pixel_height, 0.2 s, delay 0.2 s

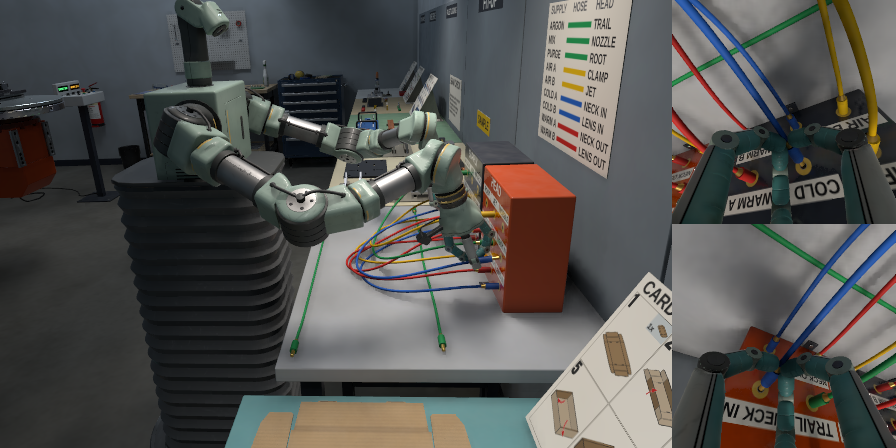R 271 461 970, 36 93 6, 10 -10 99, 3, tips 0 -15 133, 2 3 132, -7 7 131. L 293 459 1306, 34 94 -10, 0 11 99, 3, tips 0 14 134, 5 -4 131, -4 -8 132. Camera 553, -2 35 94, 100 5 0

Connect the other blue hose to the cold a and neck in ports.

R480260095499500495497t500514491i485489486m513490488 L455207097499498495497t500485489i486509487m513513487
